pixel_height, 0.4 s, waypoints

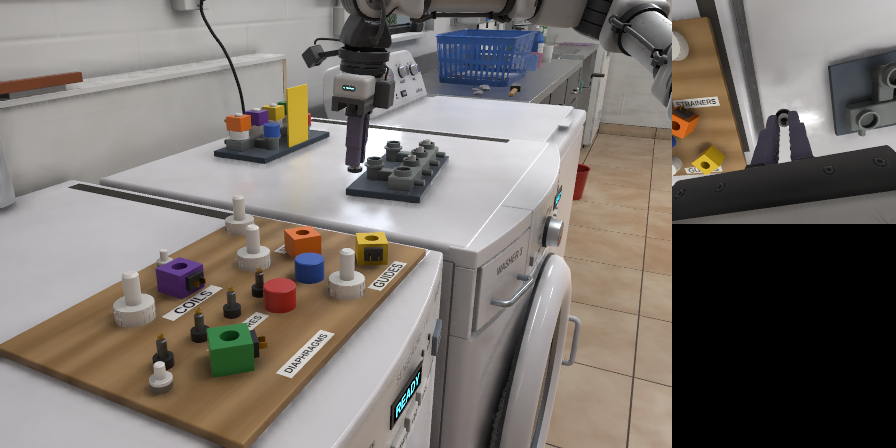R 29 224 854, -7 100 3, 34 0 94, 13. Base. Camera 317, 0 36 93, 100 0 0

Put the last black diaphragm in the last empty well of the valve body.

R393144091499500499496 B500500500
